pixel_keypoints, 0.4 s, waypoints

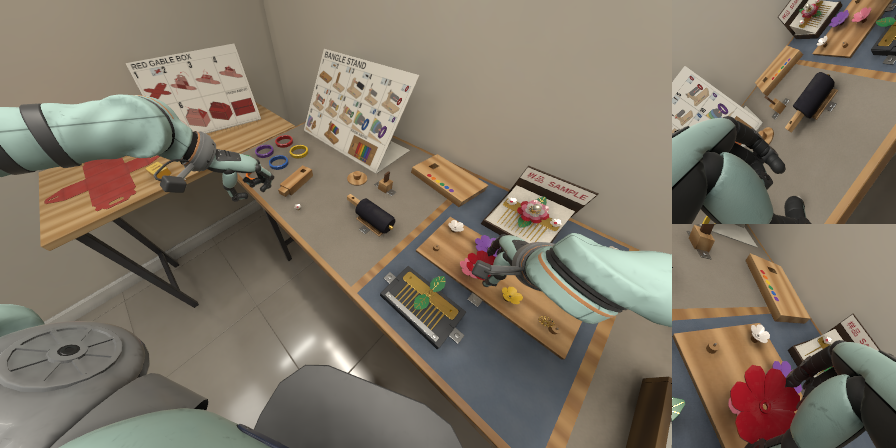R 294 84 430, 3 59 80, 43 -73 53, 33, tips 13 8 105, 13 70 106, 5 37 59. L -170 -61 472, 6 62 78, -86 43 -28, 15, tips 14 -20 90, 14 -58 92, 5 -37 62. Base. Camera 1316, -6 -62 -79

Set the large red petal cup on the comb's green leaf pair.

R646531487608592500618565484t500501500i500498500m500500501 L394380503409461501428450504t500500500i500500500m500500499 B500500500
